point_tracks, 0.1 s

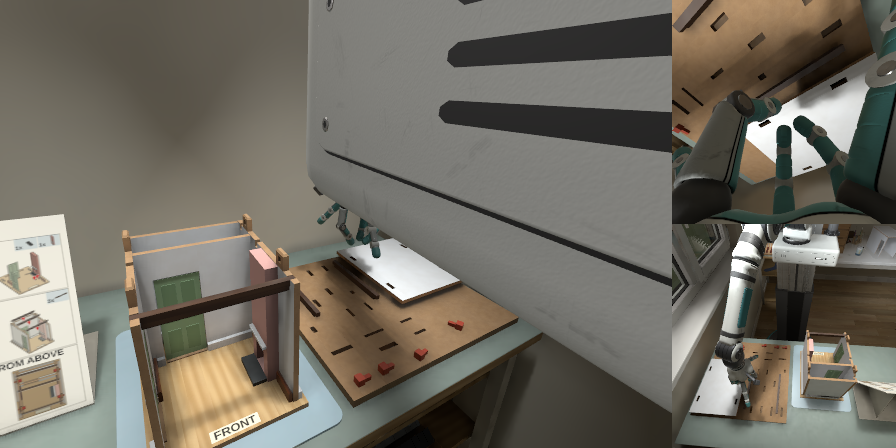R 52 35 816, -5 94 35, 83 -15 54, 21, tips 0 -18 146, 113 -36 129, 11 15 146, -11 15 147, -113 -37 129. Base. Camera 469, 5 -93 -36
0: (360.3, 189.7, 0.774)
1: (349.7, 238.8, 0.805)
2: (363.0, 235.8, 0.827)
3: (0.000, -0.018, 0.146)
4: (0.113, -0.036, 0.129)
5: (0.011, 0.015, 0.146)
6: (-0.011, 0.015, 0.147)
7: (-0.113, -0.037, 0.129)
base: (0.000, 0.000, 0.000)

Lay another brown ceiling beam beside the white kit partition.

0: (359.4, 211.0, 0.798)
1: (348.7, 257.4, 0.831)
2: (362.0, 254.2, 0.852)
4: (0.112, -0.036, 0.130)
